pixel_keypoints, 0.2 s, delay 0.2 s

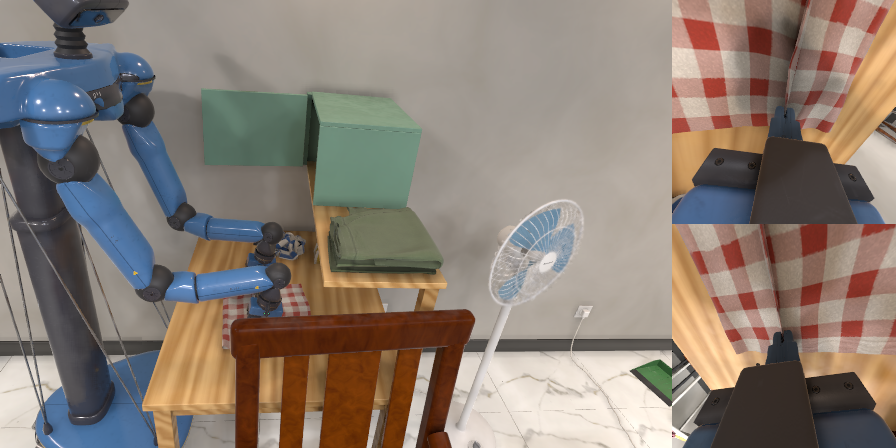R -241 334 1256, -35 85 40, 91 21 35, 3. L -287 220 1452, -35 85 39, -91 -21 -35, 3. Base. Camera 932, 10 -87 -47

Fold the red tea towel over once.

R428617498416664501433664505 L424550498414593502429593506 B500500500
